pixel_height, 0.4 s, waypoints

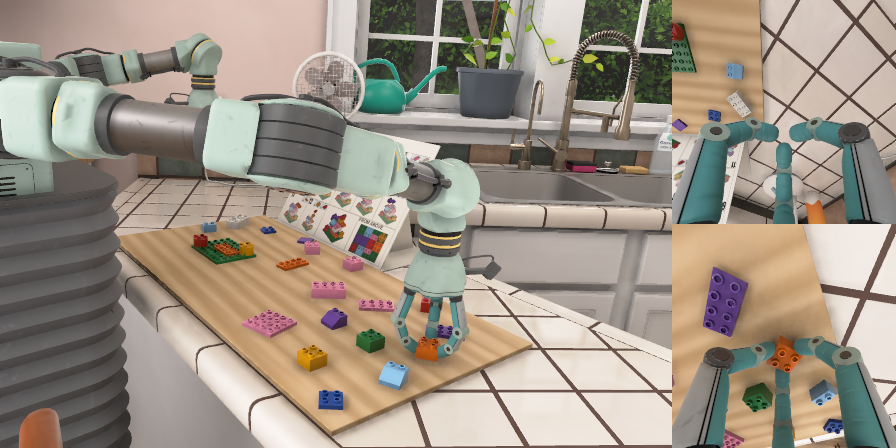R 161 412 778, 0 100 0, -30 0 -95, 28, tips 0 -20 144, 21 10 145, -21 10 145. L -330 248 1473, 0 100 0, -94 0 35, 14, tips 0 15 133, 13 -8 133, -13 -7 132. Base. Camera 442, 1 28 96, 100 -5 0

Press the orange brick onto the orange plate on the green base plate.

R417323053500495500485t500516492i474488485m527488485 L203147194500500500501t500500500i500500500m500500500 B500500500
